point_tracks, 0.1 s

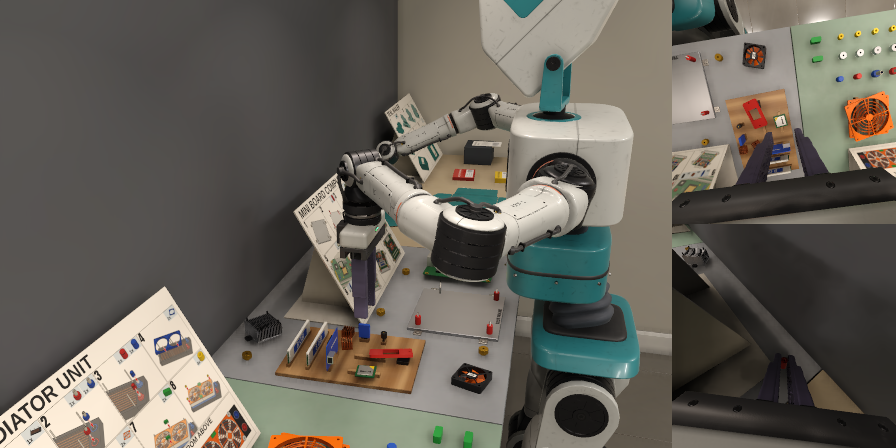R 4 11 1830, -55 83 0, -45 -29 85, 12. L 53 148 1163, 3 93 36, -31 35 -88, 40. Base. Camera 722, -3 -93 -36
0: (359.6, 192.0, 1.831)
1: (339.0, 228.4, 1.817)
2: (334.1, 225.2, 1.844)
10: (362.6, 243.2, 1.120)
11: (359.3, 311.5, 1.137)
12: (368.2, 296.5, 1.189)
base: (0.000, 0.000, 0.000)

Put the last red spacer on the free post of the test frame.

0: (367.6, 186.3, 1.831)
1: (349.3, 223.9, 1.824)
2: (345.8, 221.9, 1.841)
10: (362.7, 243.0, 1.120)
11: (359.4, 311.4, 1.137)
12: (368.3, 296.4, 1.189)
